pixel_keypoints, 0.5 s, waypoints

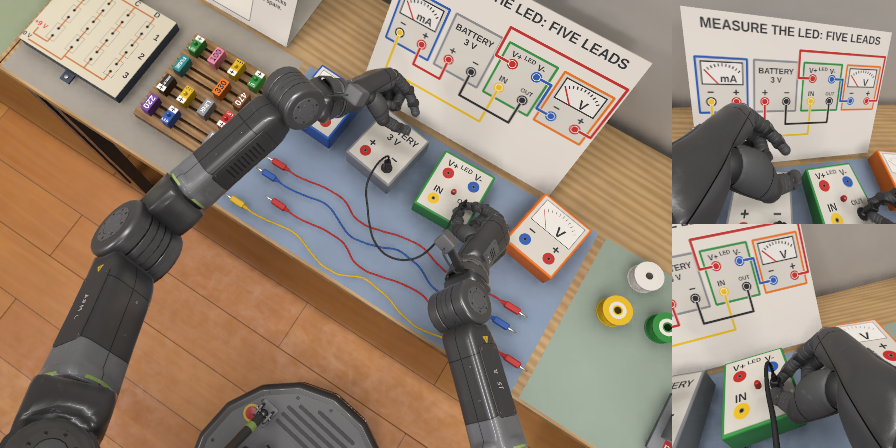R 223 -24 1032, -24 -46 85, 90 -43 2, 0, tips 16 37 123, 16 57 125, 6 45 62, -10 43 56, -22 42 51. L 120 -174 978, 64 49 59, -45 86 -23, 10, tips 16 -29 125, 16 -64 126, 6 -44 74, -10 -41 65, -22 -39 59. Base. Camera 1873, -1 -26 -96

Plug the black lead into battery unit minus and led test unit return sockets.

R656534514618488513631479513t505530485i506471486m500500500r500499500l501500500 L527272500566355499576329501t499501500i500500500m500500500r500500499l500500499 B500500500
